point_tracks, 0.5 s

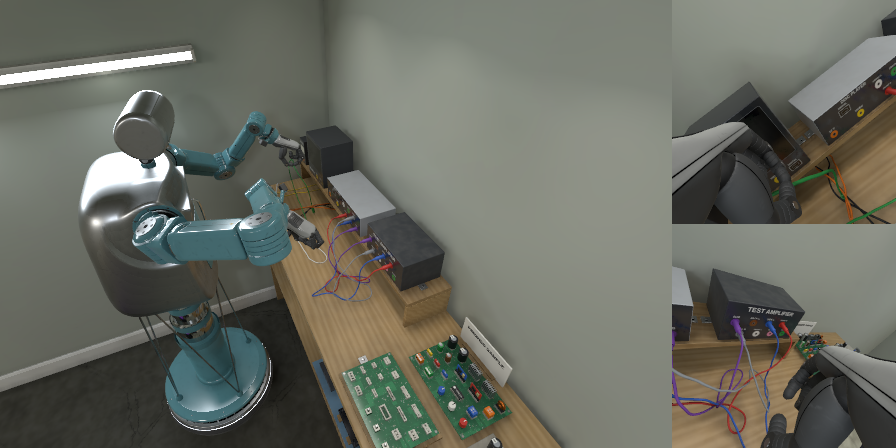R -82 65 1080, 15 65 75, 85 30 -43, 11, tips 17 28 106, 18 66 108, 7 43 74. L -167 -232 1412, 14 84 52, -93 29 -22, 0, tips 18 -38 107, 19 -51 108, 7 -45 62. Base. Camera 1743, -4 -78 -62
0: (299.7, 218.4, 0.990)
1: (304.3, 242.4, 1.086)
2: (312.6, 245.7, 1.073)
3: (0.017, 0.028, 0.106)
4: (0.018, 0.066, 0.108)
5: (0.007, 0.043, 0.074)
10: (287.4, 136.6, 1.349)
11: (291.2, 166.1, 1.410)
12: (296.0, 164.8, 1.415)
13: (0.018, -0.038, 0.107)
14: (0.019, -0.051, 0.108)
15: (0.007, -0.045, 0.062)
base: (0.000, 0.000, 0.000)

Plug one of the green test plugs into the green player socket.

0: (299.7, 218.4, 0.990)
1: (304.2, 242.4, 1.086)
2: (312.6, 245.8, 1.073)
5: (0.007, 0.043, 0.073)
10: (276.6, 149.8, 1.360)
11: (280.8, 178.5, 1.421)
12: (285.6, 177.2, 1.425)
13: (0.018, -0.044, 0.103)
14: (0.020, -0.044, 0.104)
15: (0.007, -0.045, 0.063)
